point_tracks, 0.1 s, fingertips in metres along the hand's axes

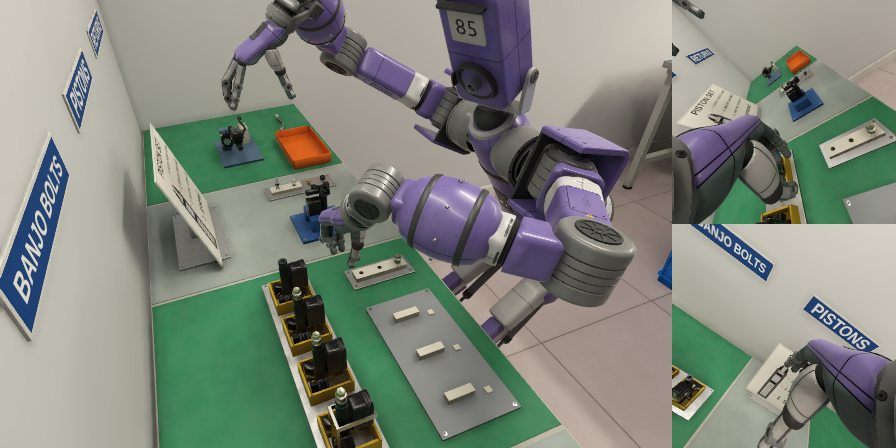R -146 -249 866, 4 80 59, -94 24 -26, 96, tips 15 -12 123, 21 106 124, 4 106 125, -13 107 122. L 16 58 841, -2 82 57, 52 49 -69, 33, tips 15 -23 124, 24 -71 125, 6 -71 125, -10 -40 66. Base. Camera 1491, -4 -80 -59
0: (251.8, 33.0, 0.795)
1: (289.3, 92.6, 0.881)
2: (231.9, 102.3, 0.851)
3 thumb: (0.015, -0.012, 0.123)
4 index: (0.021, 0.106, 0.124)
5 middle: (0.004, 0.106, 0.125)
6 ring: (-0.013, 0.107, 0.122)
10: (345.3, 199.8, 0.772)
11: (350.9, 260.6, 0.822)
12: (336.1, 245.6, 0.859)
13 thumb: (0.015, -0.023, 0.124)
14 index: (0.024, -0.071, 0.125)
15 middle: (0.006, -0.071, 0.125)
16 ring: (-0.010, -0.040, 0.066)
base: (0.000, 0.000, 0.000)

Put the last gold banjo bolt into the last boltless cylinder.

0: (251.9, 33.0, 0.795)
1: (289.4, 92.6, 0.881)
2: (232.0, 102.2, 0.851)
10: (364.8, 194.4, 0.808)
11: (367.1, 253.5, 0.857)
12: (353.5, 238.8, 0.895)
